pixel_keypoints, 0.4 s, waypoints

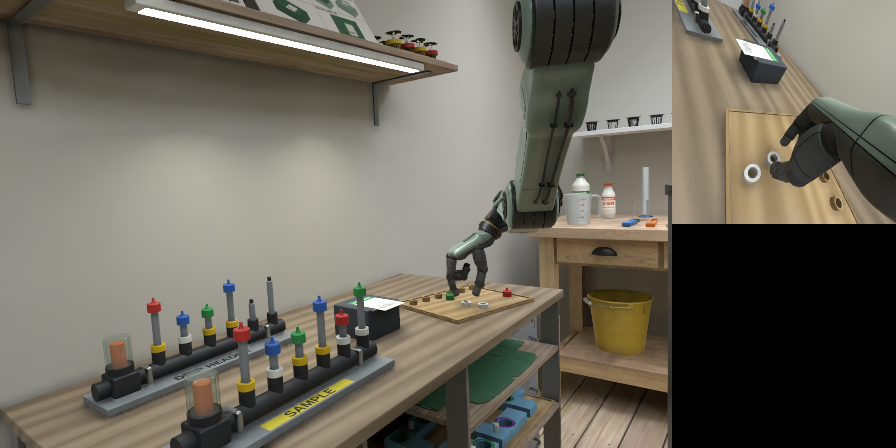R 352 179 1316, 2 100 1, -100 2 8, 18, tips 19 30 149, 20 82 150, 8 52 89, -14 48 80. Base. Camera 378, -6 -99 -10

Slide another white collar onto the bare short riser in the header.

R627543501634608501623609501t500500500i500500500m500500500r500500499 B500500500
